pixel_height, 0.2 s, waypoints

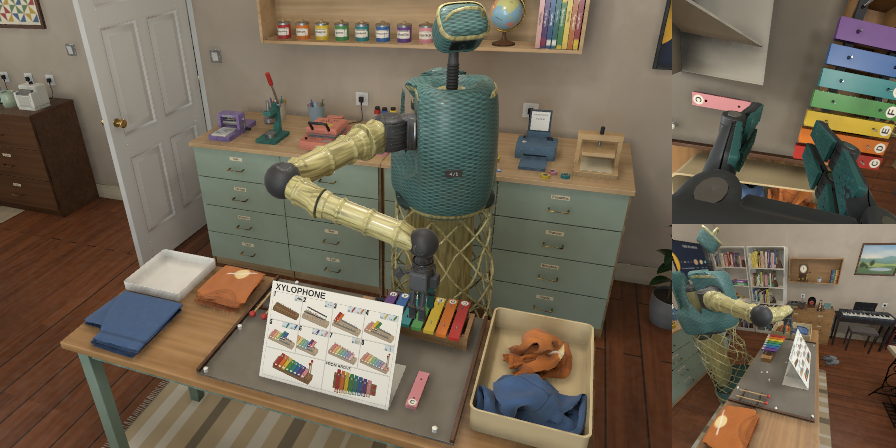R 209 1062 1389, 0 100 1, 48 -1 88, 59. Base. Camera 1266, -2 48 88, 100 5 0

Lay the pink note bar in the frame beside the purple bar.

R425317200499460500500 B500500500
